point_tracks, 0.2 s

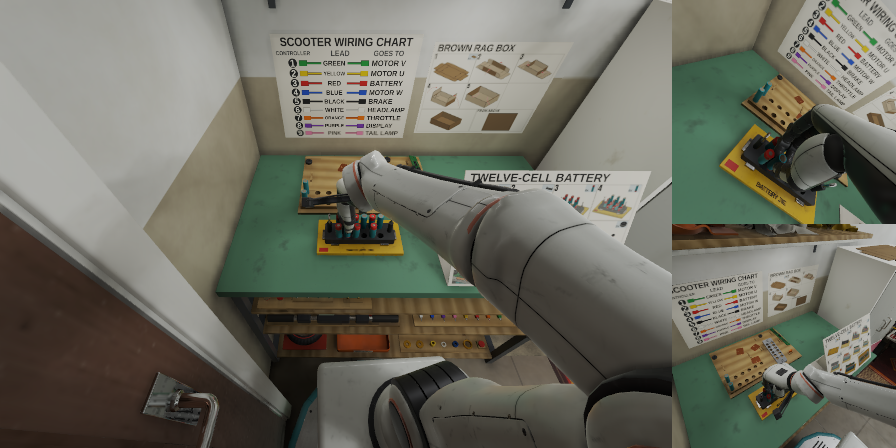R 33 0 729, 1 66 75, -6 -75 66, 7, tips 21 54 176, 34 83 177, 8 80 177, -15 61 79, -31 59 72. Base. Camera 635, 0 -66 -75
0: (348.1, 190.1, 0.639)
1: (347.5, 226.6, 0.720)
2: (346.6, 219.4, 0.738)
3: (0.021, 0.054, 0.176)
4: (0.034, 0.083, 0.177)
5: (0.008, 0.080, 0.177)
6: (-0.015, 0.061, 0.079)
7: (-0.031, 0.059, 0.072)
base: (0.000, 0.000, 0.000)

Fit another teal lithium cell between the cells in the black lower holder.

0: (348.1, 190.3, 0.639)
1: (347.4, 225.9, 0.723)
2: (346.7, 220.5, 0.736)
3: (0.023, 0.064, 0.173)
4: (0.032, 0.075, 0.175)
5: (0.008, 0.077, 0.175)
7: (-0.030, 0.059, 0.072)
